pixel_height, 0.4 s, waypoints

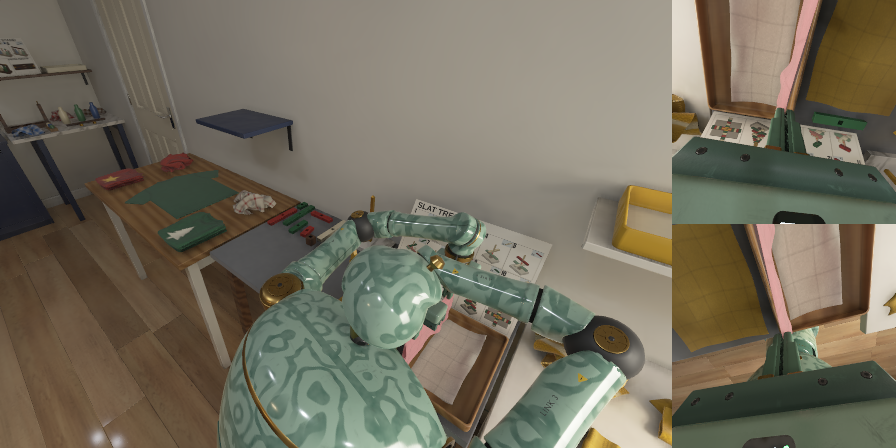R 181 632 481, -1 100 0, 73 1 -68, 2. L 304 631 609, -1 100 -1, -73 0 68, 2. Base. Camera 789, -1 55 84, 100 1 0

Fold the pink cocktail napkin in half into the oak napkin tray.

R412331157500500500498 L447292157500500500498 B502493500
